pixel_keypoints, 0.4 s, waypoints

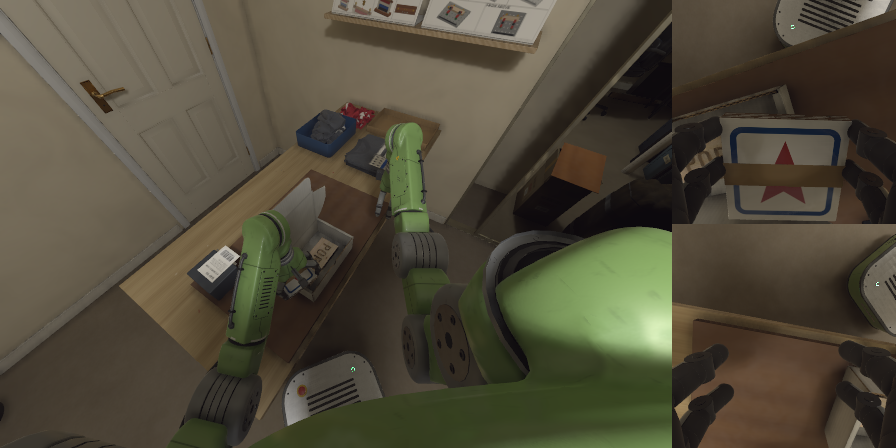R 177 -71 788, 0 59 81, -34 76 -56, 86, tips 18 -51 147, 18 51 146, -18 52 146, -18 -51 146. L -110 163 659, 13 58 80, -78 56 -29, 94, tips 18 56 147, 18 -54 147, -18 -54 147, -18 55 147. Base. Camera 1544, 0 -59 -81

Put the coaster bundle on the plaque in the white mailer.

R556430502552452505546487497t500500500i500500500m500500500r500500500 L483509618475557593492524611t500475500i500542494m500542494r500456494 B500500500
